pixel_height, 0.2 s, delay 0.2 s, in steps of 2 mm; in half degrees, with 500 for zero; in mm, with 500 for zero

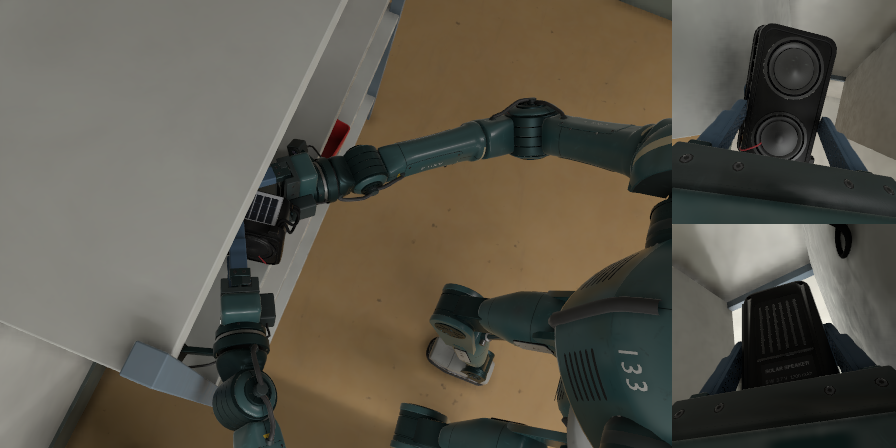R -75 826 299, -93 -9 -35, -2 98 -20, 88. L -65 805 231, -12 23 97, 7 -97 24, 84. Camera 1805, 9 94 32, 100 -9 0

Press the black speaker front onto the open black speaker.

R230202494497500500490 L233249496510501498490
